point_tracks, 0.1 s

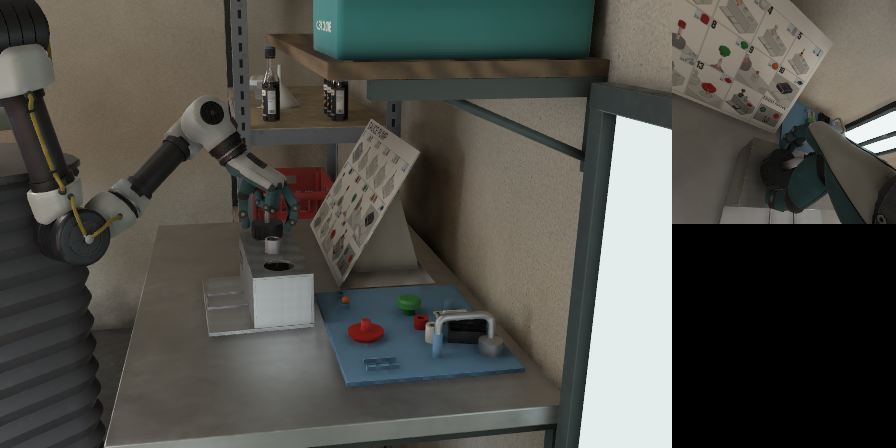R -130 -3 1346, 0 96 29, 99 3 -10, 64, tips 14 7 124, 24 86 126, 6 87 126, -10 41 60, -22 40 54. Base. Camera 517, 0 -96 -29
0: (264.4, 158.7, 1.311)
1: (244.1, 220.5, 1.350)
2: (288.0, 222.0, 1.341)
3: (0.014, 0.007, 0.124)
4: (0.024, 0.086, 0.126)
5: (0.006, 0.087, 0.126)
6: (-0.010, 0.041, 0.060)
7: (-0.022, 0.040, 0.054)
base: (0.000, 0.000, 0.000)

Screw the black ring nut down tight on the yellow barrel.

0: (264.2, 158.6, 1.309)
1: (244.3, 223.4, 1.330)
2: (287.4, 219.1, 1.357)
3: (0.015, 0.007, 0.124)
5: (0.006, 0.086, 0.125)
6: (-0.010, 0.041, 0.062)
7: (-0.021, 0.040, 0.056)
